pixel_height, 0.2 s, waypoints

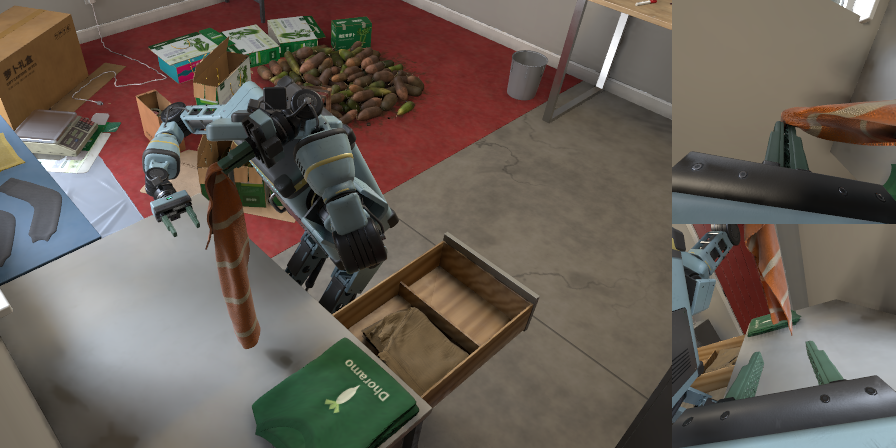R -413 1193 1276, 55 14 -82, -83 1 -55, 59. L -209 741 978, -76 27 -59, 22 96 16, 4. Base. Camera 1558, 1 68 74, 100 -2 0

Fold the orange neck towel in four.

R185227364497500499500 L228161823499500502496 B500500500
